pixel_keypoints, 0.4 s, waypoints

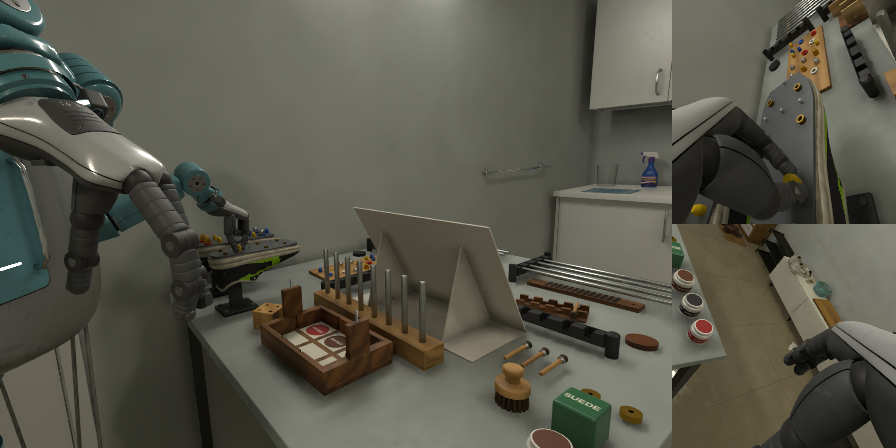R -150 46 281, 4 98 18, 92 3 -38, 96, tips 15 -12 123, 21 106 124, 4 106 125. L -260 59 1018, 6 97 24, -50 24 -83, 1, tips 15 -36 124, 16 -59 125, 6 -45 63. Base. Camera 416, -4 -98 -18

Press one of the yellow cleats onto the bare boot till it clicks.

R271341500 L397467500399534497406530503t500503500i499498500m500500500
